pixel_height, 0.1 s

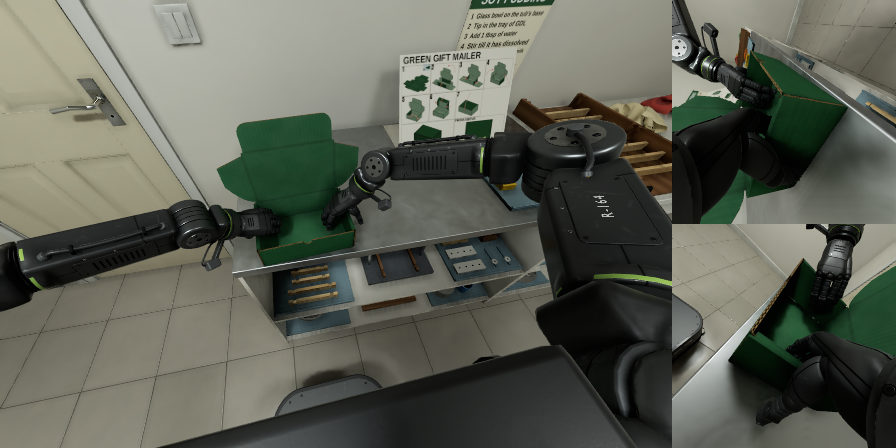R 22 514 402, 11 99 3, -99 11 -11, 77, tips 13 -5 105, 17 84 105, 3 84 105, -10 84 102, -23 84 88. L -187 500 366, -13 86 49, -97 0 -24, 35, tips 13 -17 104, 18 -67 105, 4 -63 105, -10 -60 102, -23 -62 92. Base. Head -12 52. Camera 534, 0 79 62, 100 0 0

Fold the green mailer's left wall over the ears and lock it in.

R343225010499499496504t500500500i500500500m500513500r500500500l500500500 L261231031505500501481t500497500i500506500m500505500r500503500l500503500 B500500500
